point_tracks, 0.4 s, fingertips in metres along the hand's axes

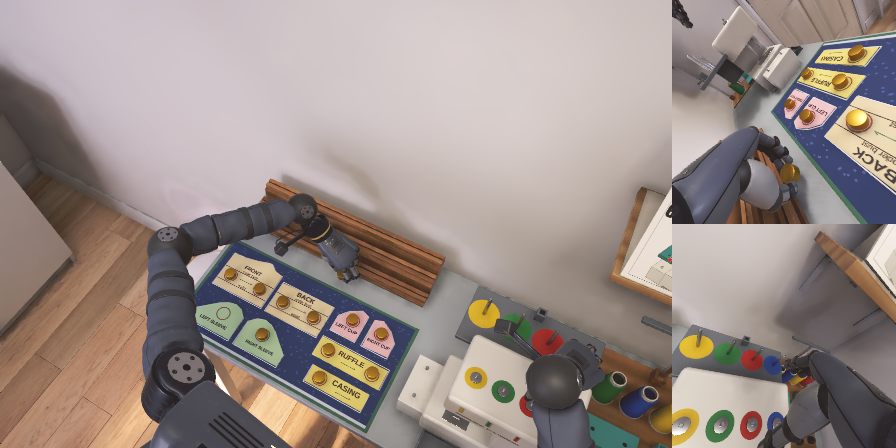R 379 262 990, 2 55 83, 80 -51 32, 96, tips 15 -12 123, 21 106 124, 4 106 125, -13 107 122, -28 104 102. L 16 123 1447, 14 47 87, -74 -53 41, 21, tips 15 -28 124, 24 -65 125, 6 -64 125, -10 -40 62, -21 -39 56. Camera 2085, -2 -55 -83
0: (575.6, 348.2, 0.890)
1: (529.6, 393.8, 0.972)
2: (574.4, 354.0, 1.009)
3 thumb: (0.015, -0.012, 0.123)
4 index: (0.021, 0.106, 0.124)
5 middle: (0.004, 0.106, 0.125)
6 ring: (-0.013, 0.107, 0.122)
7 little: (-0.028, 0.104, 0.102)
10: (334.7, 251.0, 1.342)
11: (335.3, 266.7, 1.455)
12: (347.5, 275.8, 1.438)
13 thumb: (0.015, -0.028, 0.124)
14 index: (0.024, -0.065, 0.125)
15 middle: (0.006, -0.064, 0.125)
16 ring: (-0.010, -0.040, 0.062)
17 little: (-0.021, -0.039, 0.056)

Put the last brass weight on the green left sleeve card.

0: (575.1, 348.1, 0.890)
1: (529.2, 393.7, 0.971)
2: (574.0, 353.9, 1.009)
10: (294.0, 257.8, 1.322)
11: (301.3, 275.7, 1.430)
12: (307.5, 282.7, 1.418)
13 thumb: (0.016, -0.041, 0.120)
14 index: (0.023, -0.058, 0.124)
15 middle: (0.006, -0.057, 0.123)
16 ring: (-0.010, -0.040, 0.058)
17 little: (-0.021, -0.039, 0.053)
